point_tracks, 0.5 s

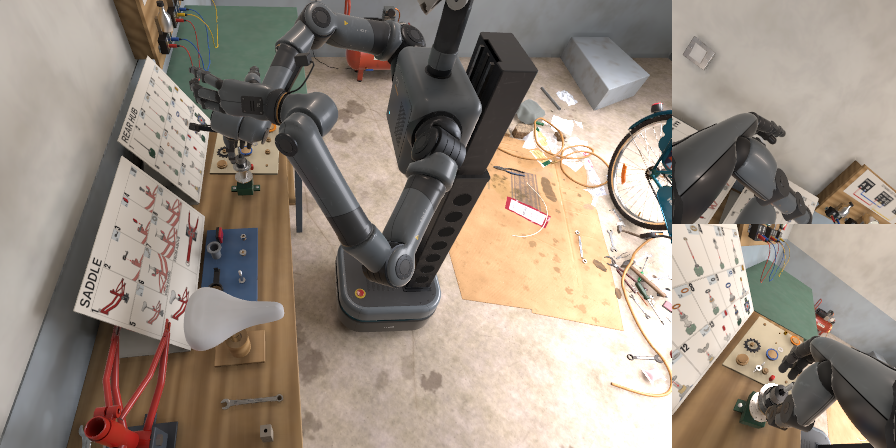R -299 -216 1130, -15 61 78, 7 -78 62, 51, tips 17 13 123, 27 80 125, 6 80 125, -16 81 121. L -219 -298 756, -45 -62 64, 89 -26 38, 96, tips 17 13 122, 29 -106 123, 6 -107 125, -18 -107 121. Base. Camera 1754, 7 -61 -79
0: (232.3, 117.3, 1.037)
1: (231.9, 158.6, 1.108)
2: (237.4, 142.9, 1.152)
3: (0.017, 0.013, 0.123)
4: (0.027, 0.080, 0.125)
5: (0.006, 0.080, 0.125)
6: (-0.016, 0.081, 0.121)
10: (243.1, 98.3, 0.679)
11: (253.3, 70.4, 0.778)
12: (195.1, 76.8, 0.734)
13: (0.017, 0.013, 0.122)
14: (0.029, -0.106, 0.123)
15: (0.006, -0.107, 0.125)
16: (-0.018, -0.107, 0.121)
base: (0.000, 0.000, 0.000)

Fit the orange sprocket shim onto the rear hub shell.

0: (231.6, 108.2, 1.017)
1: (230.9, 150.9, 1.088)
2: (236.0, 135.2, 1.132)
3: (0.016, 0.013, 0.123)
10: (243.5, 98.0, 0.679)
11: (253.6, 70.2, 0.778)
12: (195.4, 76.5, 0.734)
